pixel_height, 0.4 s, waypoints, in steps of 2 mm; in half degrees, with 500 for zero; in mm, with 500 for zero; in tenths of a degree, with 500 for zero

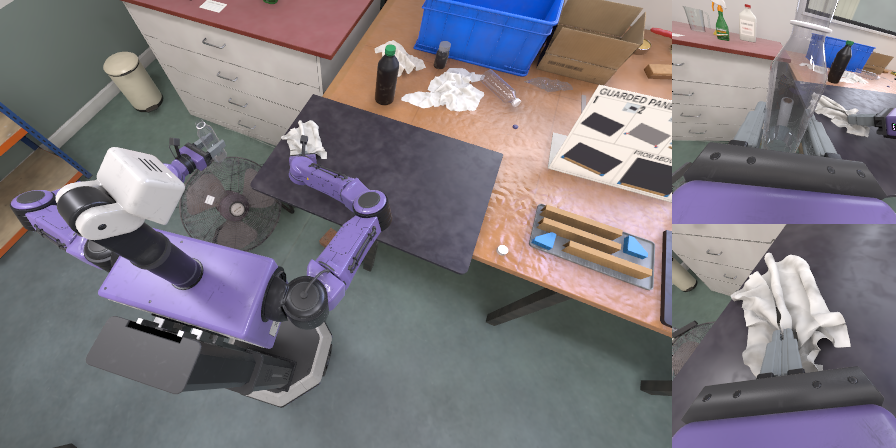R -160 968 782, -7 60 80, 100 0 9, 3. L -468 860 769, 55 14 83, 83 0 -55, 50. Base. Camera 1823, -3 90 44, 100 4 0

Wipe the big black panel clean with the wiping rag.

R304156424498501500497 L215140482500500500494 B500500500
